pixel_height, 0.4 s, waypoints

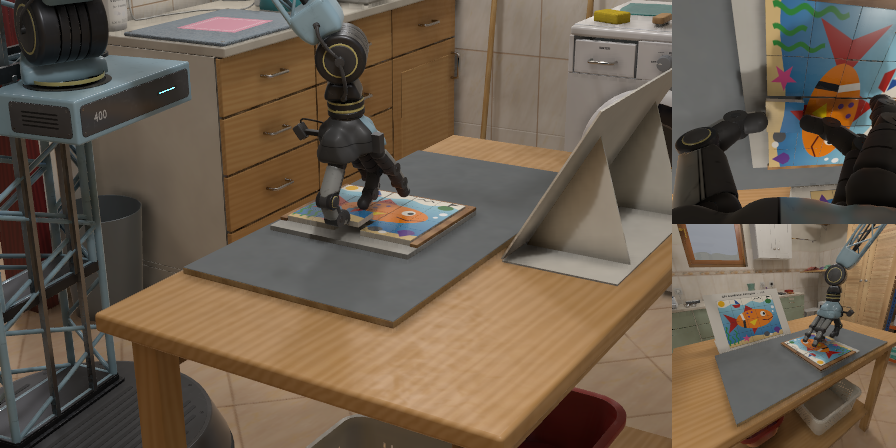R 12 619 1719, 4 100 8, 55 -9 83, 39, tips 0 -32 158, 30 114 165, 0 30 160, -30 114 166. Camera 667, -1 35 94, 100 3 0

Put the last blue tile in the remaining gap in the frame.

R353220036499500499485t500501499i500500500m500497499r500500500
